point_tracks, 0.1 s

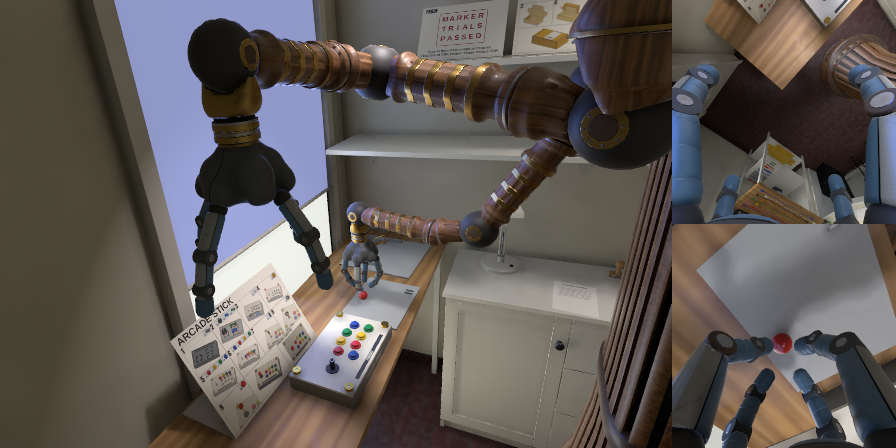R 100 223 1478, 8 92 38, -28 39 -88, 43, tips 0 -32 179, 31 0 179, 0 31 179, -31 0 179. L -113 59 576, 7 92 39, 46 -38 80, 195, tips 0 110 179, 110 0 179, 0 -110 179, -110 0 179. Base. Camera 1722, -7 -92 -39
0: (359.8, 253.5, 1.433)
1: (363.2, 277.6, 1.506)
2: (359.6, 286.2, 1.451)
3: (0.000, -0.032, 0.179)
4: (0.031, 0.000, 0.179)
5: (0.000, 0.031, 0.179)
6: (-0.031, 0.000, 0.179)
10: (245.4, 185.6, 0.530)
11: (298.0, 234.0, 0.663)
12: (205.2, 302.7, 0.490)
13: (0.000, 0.110, 0.179)
14: (0.110, 0.000, 0.179)
15: (0.000, -0.110, 0.179)
16: (-0.110, 0.000, 0.179)
base: (0.000, 0.000, 0.000)

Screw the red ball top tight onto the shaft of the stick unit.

0: (360.3, 256.5, 1.441)
1: (363.4, 280.0, 1.516)
2: (360.3, 288.9, 1.460)
4: (0.032, 0.000, 0.179)
10: (245.5, 185.5, 0.530)
11: (298.0, 234.0, 0.663)
12: (205.3, 302.5, 0.490)
